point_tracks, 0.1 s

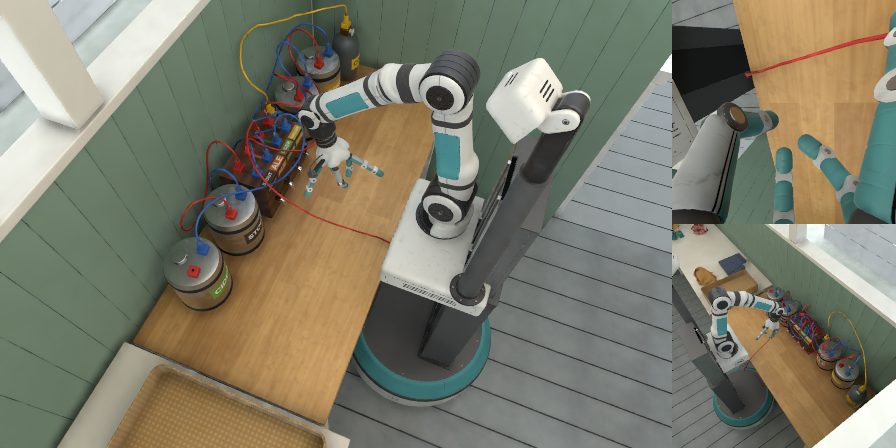R 24 -135 1426, 32 62 71, -5 -74 67, 29, tips 0 -23 147, 112 -36 129, 13 18 147, -13 18 147, -112 -37 129. Base. Camera 1395, 0 -51 -86
0: (329.8, 148.2, 1.341)
1: (343.4, 183.4, 1.410)
2: (342.4, 172.2, 1.443)
3: (0.000, -0.023, 0.147)
4: (0.112, -0.036, 0.129)
5: (0.013, 0.018, 0.147)
6: (-0.013, 0.018, 0.147)
7: (-0.112, -0.037, 0.129)
base: (0.000, 0.000, 0.000)

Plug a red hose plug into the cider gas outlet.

0: (328.7, 158.6, 1.371)
1: (341.3, 193.1, 1.439)
2: (345.6, 181.1, 1.467)
4: (0.113, -0.036, 0.129)
7: (-0.113, -0.037, 0.129)
